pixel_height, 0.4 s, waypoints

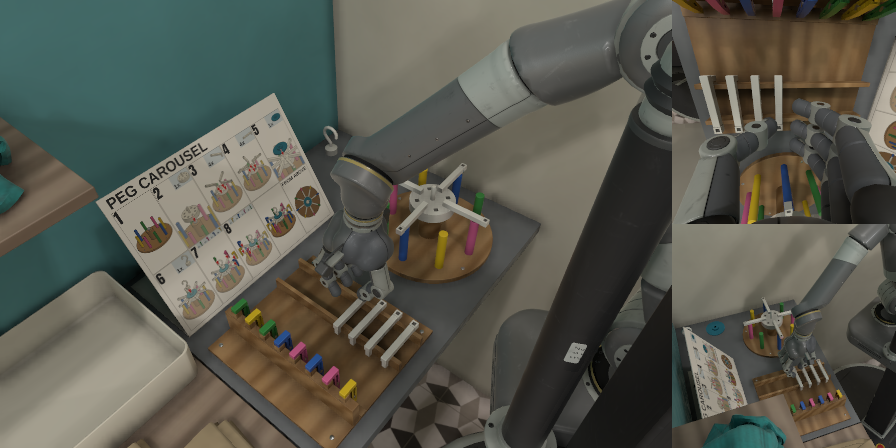R 4 756 595, -8 99 7, -73 -10 68, 17, tips 0 -21 175, 30 19 178, 0 19 178, -30 20 178. Base. Camera 847, -3 71 70, 100 4 0

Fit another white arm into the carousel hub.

R353297045500495500501t500501500i500500500m500500500r500500500 B500500500
